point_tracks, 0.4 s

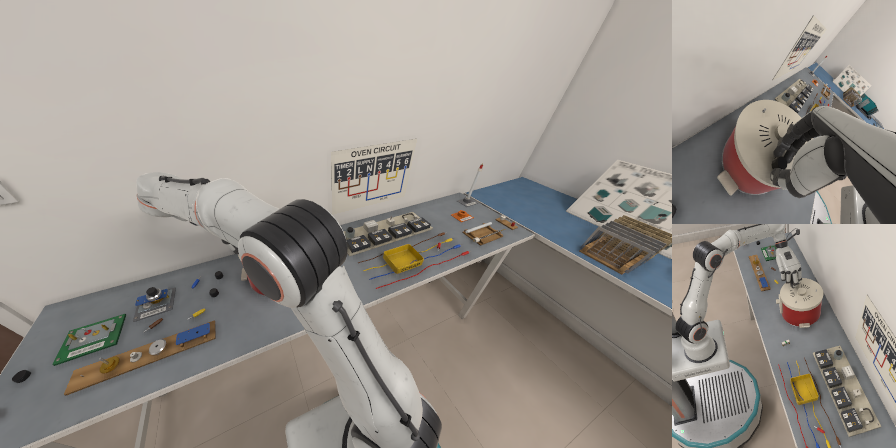R -279 84 720, 0 79 61, 84 -33 43, 20, tips 22 46 177, 34 86 179, 9 87 179, -14 57 93, -30 55 84. Camera 682, 0 -79 -61
0: (238.3, 219.0, 0.647)
1: (242.0, 251.4, 0.711)
2: (254.3, 246.7, 0.728)
3: (0.022, 0.046, 0.177)
4: (0.034, 0.086, 0.179)
5: (0.009, 0.087, 0.179)
6: (-0.014, 0.057, 0.093)
7: (-0.030, 0.055, 0.084)

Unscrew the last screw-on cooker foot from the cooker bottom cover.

0: (238.2, 219.1, 0.647)
1: (244.7, 250.4, 0.715)
2: (251.5, 247.9, 0.724)
3: (0.024, 0.069, 0.169)
4: (0.032, 0.071, 0.174)
5: (0.008, 0.075, 0.173)
6: (-0.014, 0.057, 0.087)
7: (-0.029, 0.057, 0.078)
